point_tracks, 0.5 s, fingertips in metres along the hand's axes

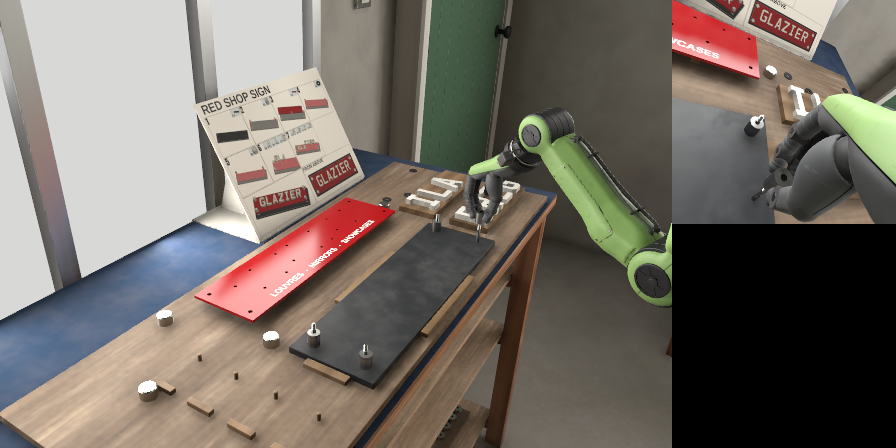R 282 -20 1133, -1 89 45, -49 -40 78, 10, tips 15 34 124, 24 60 125, 6 58 125, -10 43 56. Base. Camera 579, 1 -89 -45
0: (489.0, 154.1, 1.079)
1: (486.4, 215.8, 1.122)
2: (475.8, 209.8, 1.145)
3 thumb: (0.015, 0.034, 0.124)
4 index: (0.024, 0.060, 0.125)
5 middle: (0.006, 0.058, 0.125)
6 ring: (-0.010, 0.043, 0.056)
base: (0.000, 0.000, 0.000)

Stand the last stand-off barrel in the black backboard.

0: (488.7, 157.3, 1.082)
1: (484.2, 217.7, 1.129)
2: (477.2, 213.7, 1.144)
3 thumb: (0.017, 0.045, 0.121)
4 index: (0.023, 0.054, 0.123)
5 middle: (0.006, 0.053, 0.123)
base: (0.000, 0.000, -0.001)
